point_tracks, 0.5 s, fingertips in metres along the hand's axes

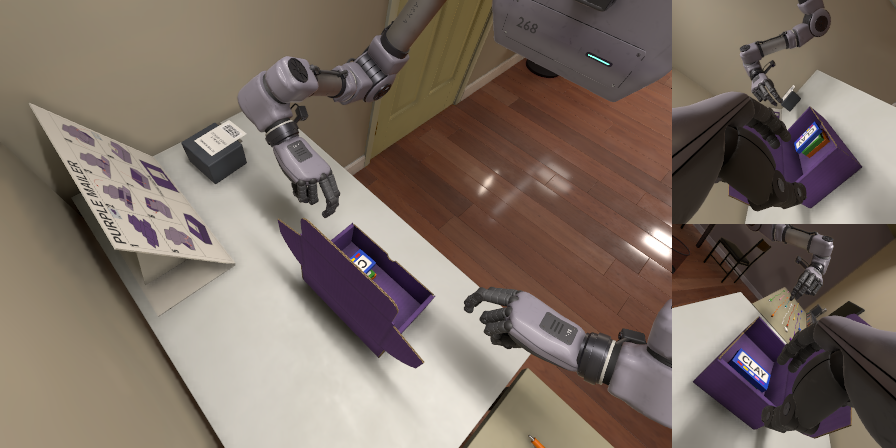R -39 -43 704, 5 79 61, 72 40 -56, 52, tips 15 14 124, 24 81 125, 5 81 125, -11 40 66, -27 37 59. L 248 161 566, -45 34 83, 56 83 -3, 52, tips 14 -13 124, 24 -80 126, 5 -81 125, -11 -40 66, -27 -38 59. Base. Camera 746, 4 -52 -85
0: (310.4, 148.0, 0.631)
1: (303.9, 195.9, 0.725)
2: (328.3, 208.6, 0.684)
3 thumb: (0.015, 0.014, 0.124)
4 index: (0.024, 0.081, 0.125)
5 middle: (0.005, 0.081, 0.125)
6 ring: (-0.011, 0.040, 0.066)
7 little: (-0.027, 0.037, 0.059)
10: (557.7, 311.9, 0.467)
11: (498.3, 339.1, 0.565)
12: (473.1, 302.6, 0.567)
13 thumb: (0.014, -0.013, 0.124)
14 index: (0.024, -0.080, 0.126)
15 middle: (0.005, -0.081, 0.125)
16 ring: (-0.011, -0.040, 0.066)
17 little: (-0.027, -0.038, 0.059)
base: (0.000, 0.000, 0.000)

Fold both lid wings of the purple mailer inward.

0: (277.4, 127.3, 0.616)
1: (272.6, 187.8, 0.687)
2: (304.0, 191.0, 0.656)
3 thumb: (0.015, 0.012, 0.124)
7 little: (-0.027, 0.038, 0.059)
10: (560.3, 353.5, 0.423)
11: (483.3, 377.7, 0.510)
12: (467.3, 329.0, 0.522)
13 thumb: (0.015, -0.014, 0.124)
